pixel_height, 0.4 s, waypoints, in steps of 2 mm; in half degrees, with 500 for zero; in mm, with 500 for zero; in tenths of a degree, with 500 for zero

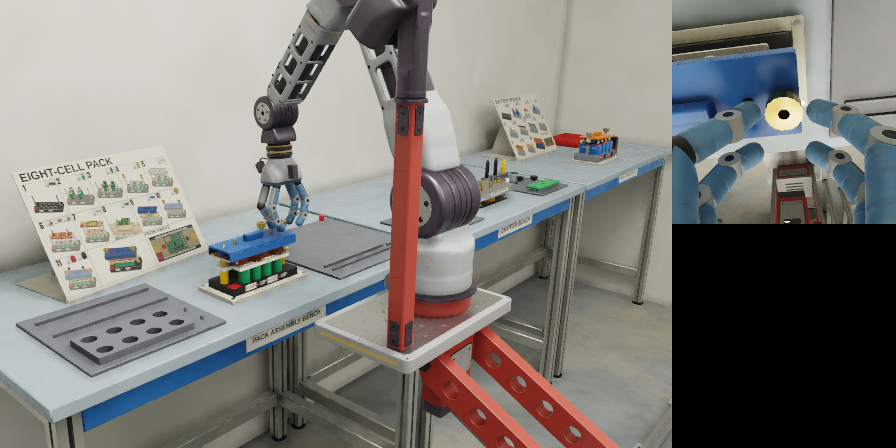R -112 434 1458, 8 99 -7, 73 -1 69, 33, tips 18 -25 146, 18 25 147, -18 25 146, -18 -25 146. Base. Camera 1430, 0 29 96, 100 -1 0

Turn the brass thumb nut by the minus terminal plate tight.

R287219498499390500499t500500500i500500500m500500500r500500500 B500500500
